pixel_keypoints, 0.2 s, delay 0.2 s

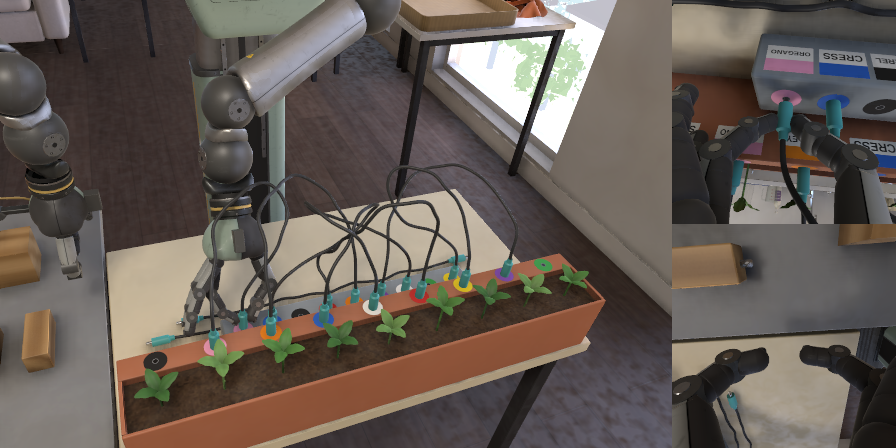R -419 61 857, -9 77 64, -36 -62 70, 24, tips 0 -21 129, 23 103 129, 0 20 131, -23 103 129. L -141 134 797, 8 99 13, 94 -12 31, 7, tips 0 13 144, 23 -79 145, 0 -11 145, -23 -79 145. Base. Camera 711, 7 -76 -64

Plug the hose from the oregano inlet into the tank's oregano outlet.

R223467500242571498241540502t500500500i500500500m500500500 L398518503413634502400637505t500474485i500500500m500540472r500500500 B500500500
